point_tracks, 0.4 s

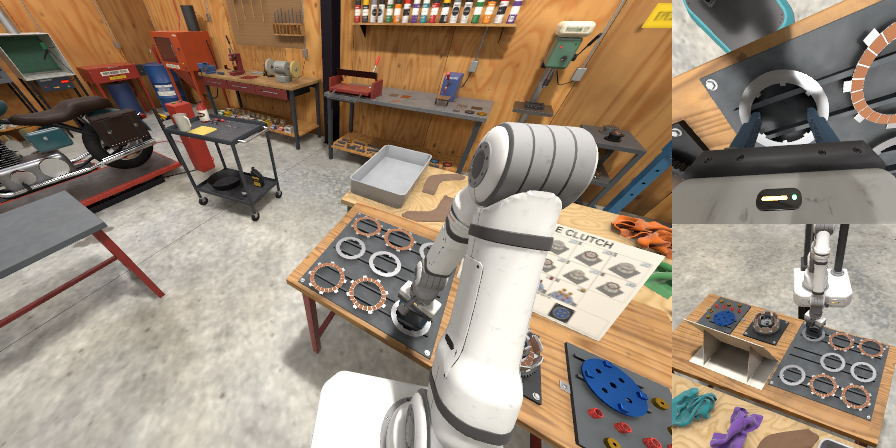R 246 298 733, 0 74 67, -68 -49 54, 67. Base. Camera 1584, 0 -74 -68
0: (419.7, 294.9, 0.652)
1: (422.1, 324.0, 0.709)
2: (399.3, 305.0, 0.756)
base: (0.000, 0.000, 0.000)

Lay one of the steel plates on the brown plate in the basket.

0: (421.3, 293.4, 0.645)
1: (424.5, 323.6, 0.701)
2: (399.7, 303.1, 0.751)
